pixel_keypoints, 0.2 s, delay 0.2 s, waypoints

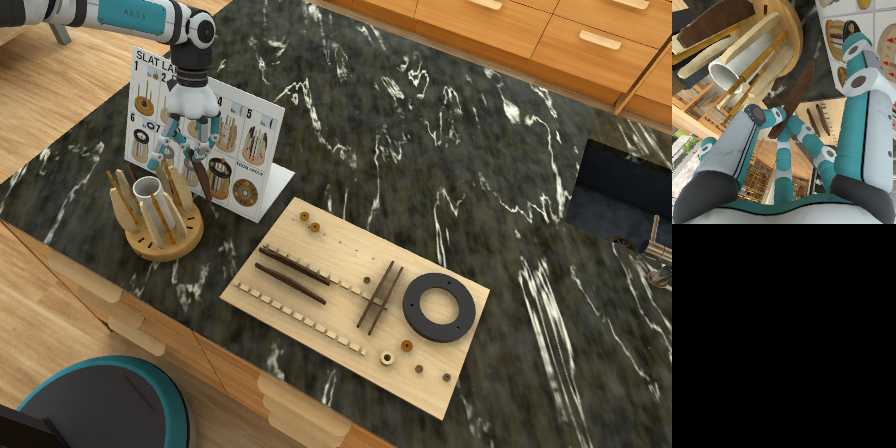R -304 -150 957, -14 85 50, 96 24 -14, 5, tips 0 -10 146, 93 -31 143, 6 9 147, -7 9 146, -100 -32 140. Base. Camera 954, 7 -55 -83

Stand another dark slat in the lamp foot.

R306282526317366520326365526t500505497i500500500m497496497r503497498l500500500 B500500500
